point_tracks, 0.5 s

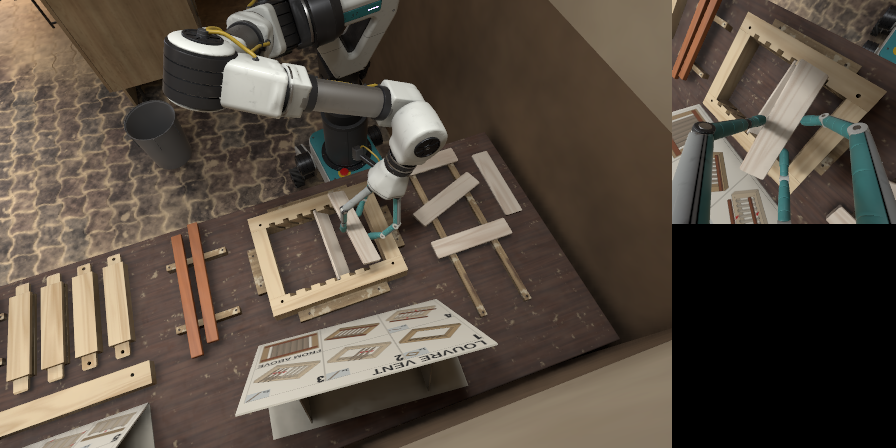R 51 3 925, -33 56 76, 85 -17 49, 59, tips 0 -37 199, 30 18 199, -31 18 199. Base. Camera 930, -5 -44 -89
0: (378.7, 191.9, 0.833)
1: (342.7, 227.3, 0.906)
2: (371.3, 221.2, 0.944)
3: (0.000, -0.037, 0.199)
4: (0.030, 0.018, 0.199)
5: (-0.031, 0.018, 0.199)
base: (0.000, 0.000, 0.000)

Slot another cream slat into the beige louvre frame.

0: (357.3, 199.6, 0.838)
1: (323.6, 230.9, 0.914)
2: (348.1, 228.2, 0.945)
3: (0.000, -0.033, 0.199)
4: (0.029, 0.014, 0.199)
5: (-0.029, 0.015, 0.199)
